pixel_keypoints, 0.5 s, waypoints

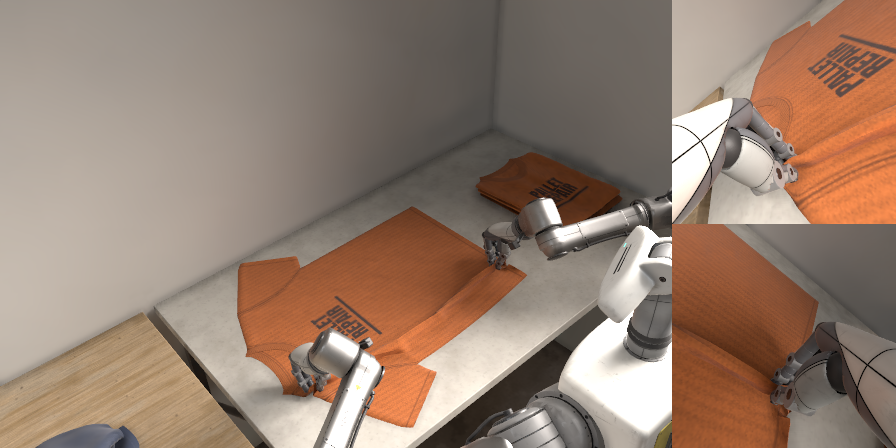R 422 102 1776, 7 79 61, -62 -44 65, 0, tips 17 41 135, 26 54 136, 6 56 136, -11 51 132. L -44 355 1504, 8 79 61, 62 44 -65, 0, tips 17 -39 135, 26 -54 136, 6 -55 136, -11 -52 132. Base. Camera 1195, -8 -80 -60

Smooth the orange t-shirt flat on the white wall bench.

R655486499656543499650537499t506543477i492476488m499487493r500501500 L468661498477719498472712498t506459478i493525487m500514493r500500500 B500500500
